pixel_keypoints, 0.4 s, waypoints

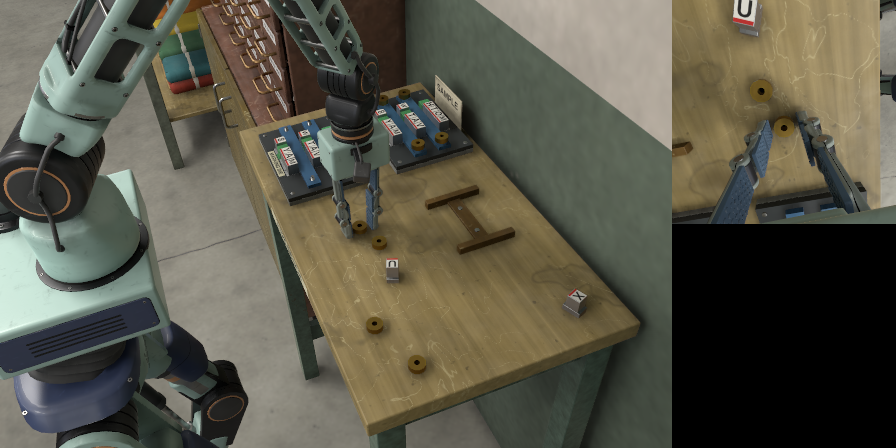R 39 -6 1088, 8 73 68, -92 32 -24, 35. Base. Camera 1622, -9 -73 -68

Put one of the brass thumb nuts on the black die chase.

R518410500532489498512498502 B500500500
